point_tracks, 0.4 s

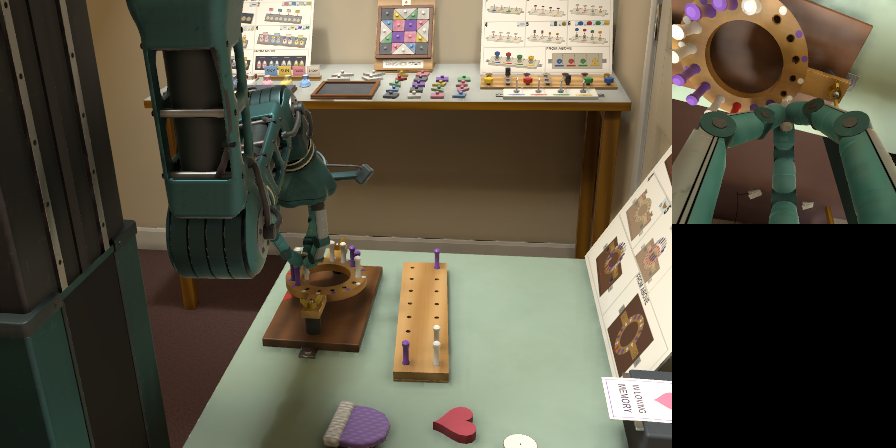R -45 47 1119, 4 92 40, -40 38 -83, 1, tips 0 -7 151, 9 5 151, -8 5 151. Base. Camera 595, -5 -92 -40
0: (299.0, 177.9, 1.071)
1: (307.3, 252.6, 1.127)
2: (301.1, 258.6, 1.110)
3: (0.000, -0.007, 0.151)
4: (0.009, 0.005, 0.151)
5: (-0.008, 0.005, 0.151)
base: (0.000, 0.000, 0.000)

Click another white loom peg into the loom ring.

0: (299.0, 184.4, 1.075)
1: (309.4, 256.4, 1.137)
2: (299.1, 266.7, 1.108)
3: (0.000, 0.011, 0.140)
4: (-0.016, -0.009, 0.132)
5: (0.015, -0.009, 0.133)
